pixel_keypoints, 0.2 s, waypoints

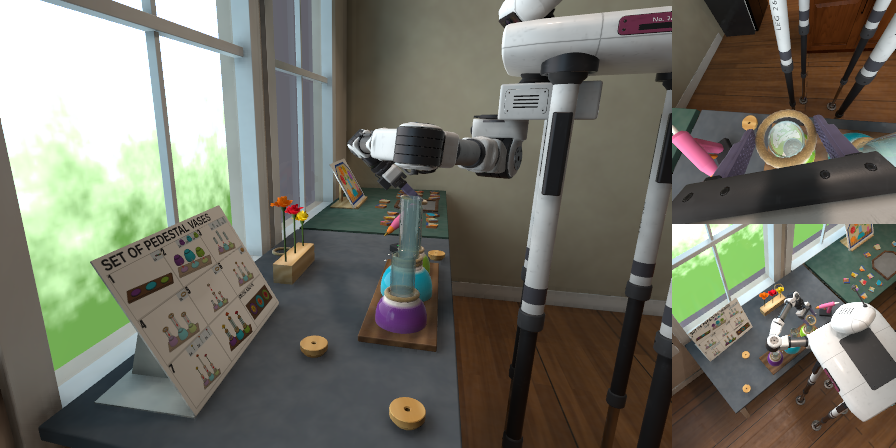R 234 -81 1177, 72 67 21, 5 25 -97, 80. Base. Camera 1255, 0 -97 -26

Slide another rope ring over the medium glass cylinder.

R548425505573461501581469508 B500500500
